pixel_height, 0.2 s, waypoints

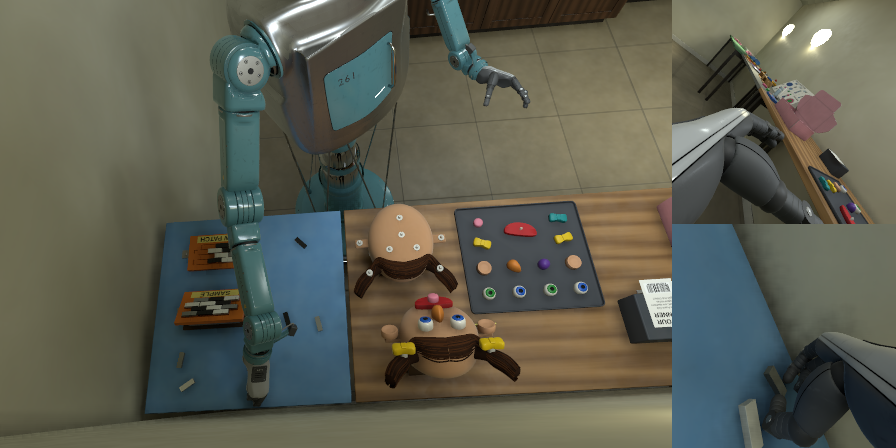R -277 1113 30, -42 90 -4, 10 0 -99, 9, tips 18 30 107, 18 64 108, 6 43 74. L 446 1035 808, 0 0 -100, -100 -2 0, 96, tips 15 12 123, 21 -106 124, 4 -106 125. Base. Camera 1114, -5 92 38, 100 6 0

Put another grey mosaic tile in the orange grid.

R252382000500500500501t500500500i500500500m500500499 L505101079 B500500500
